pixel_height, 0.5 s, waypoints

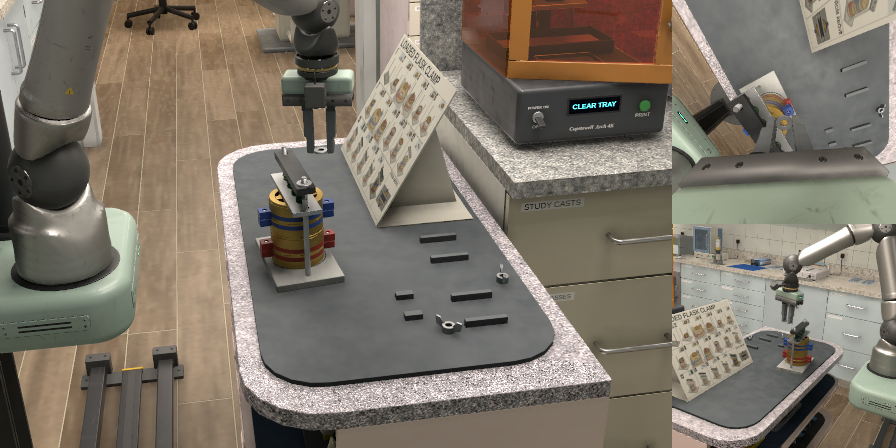R -38 534 1390, 1 100 0, 99 -1 -11, 22. Base. Camera 741, -1 44 90, 100 3 0

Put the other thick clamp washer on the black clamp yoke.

R283134213500500501492 B500500500
